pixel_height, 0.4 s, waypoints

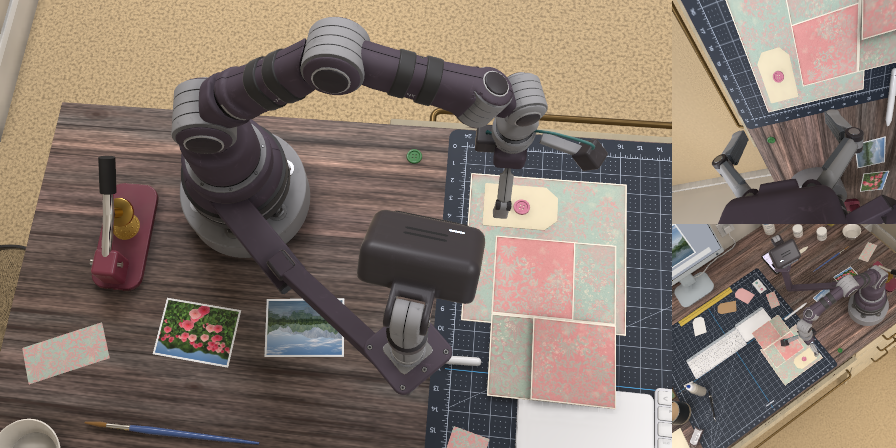R 120 917 377, 0 100 0, -12 0 -99, 92. Camera 1035, -8 94 33, 100 9 0

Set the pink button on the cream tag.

R499171121500500501500
